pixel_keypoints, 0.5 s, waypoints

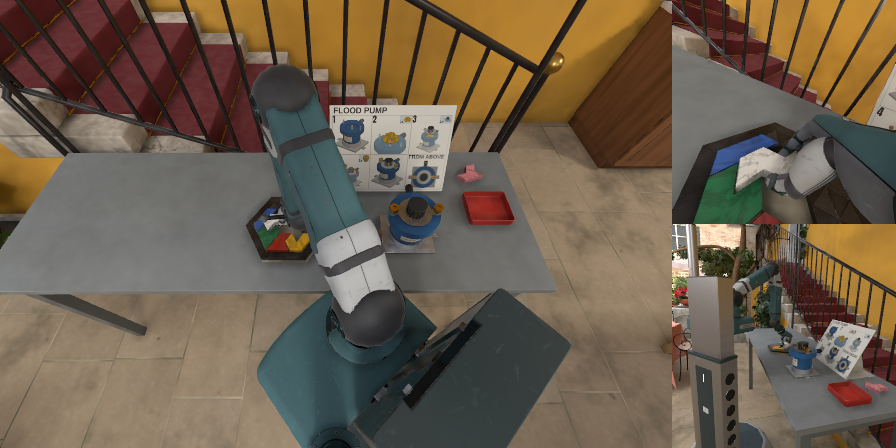R -186 -20 965, -40 48 78, 2 -85 53, 15, tips 15 27 124, 16 68 125, 6 45 63. Base. Head -41 57. Camera 853, 0 -54 -84

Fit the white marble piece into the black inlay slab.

R454462507444495511445487503t501513496i502486497m500500500 B500500500 E501500
